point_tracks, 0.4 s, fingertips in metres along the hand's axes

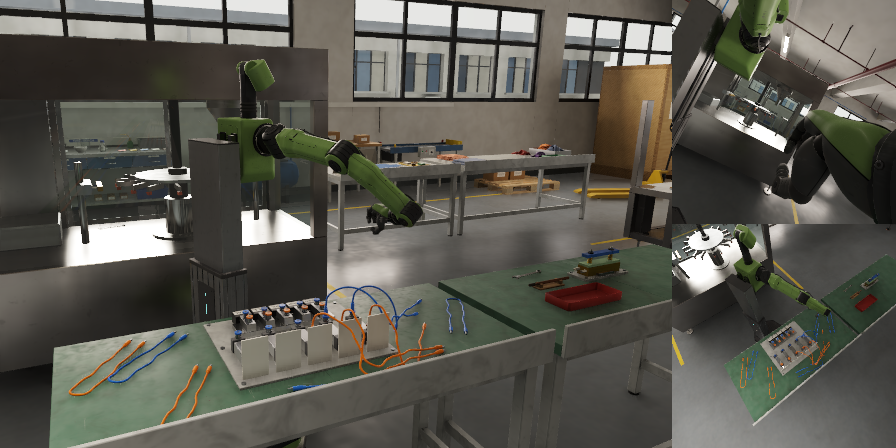R 123 11 1934, -38 64 67, -29 -77 57, 9, tips 17 30 106, 18 64 108, 6 43 74, -10 40 66. Base. Camera 1629, 1 -97 -24
0: (383.9, 203.9, 1.853)
1: (370.5, 229.1, 1.926)
2: (368.0, 222.9, 1.942)
3 thumb: (0.017, 0.030, 0.106)
4 index: (0.018, 0.064, 0.108)
5 middle: (0.006, 0.043, 0.074)
6 ring: (-0.010, 0.040, 0.066)
base: (0.000, 0.000, 0.000)

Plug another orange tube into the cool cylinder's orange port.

0: (385.1, 204.3, 1.856)
1: (371.5, 229.4, 1.928)
2: (368.9, 223.3, 1.944)
3 thumb: (0.018, 0.030, 0.106)
4 index: (0.018, 0.063, 0.107)
5 middle: (0.006, 0.044, 0.075)
base: (-0.049, 0.001, -0.067)
